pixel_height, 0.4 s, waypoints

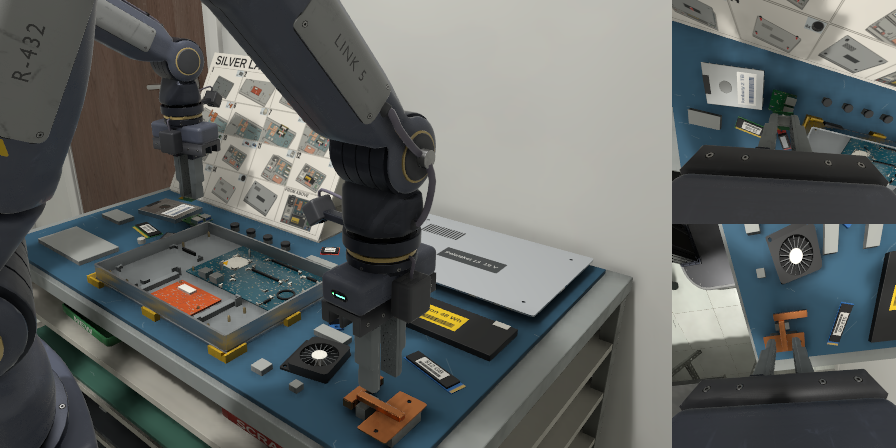R 37 363 495, 0 100 0, 69 0 73, 23. L -259 354 1008, 0 100 0, 86 0 -50, 17. Base. Camera 431, -1 39 92, 100 2 0

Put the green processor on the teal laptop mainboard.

R379373062500495500500 L222224064499516500495 B500500500
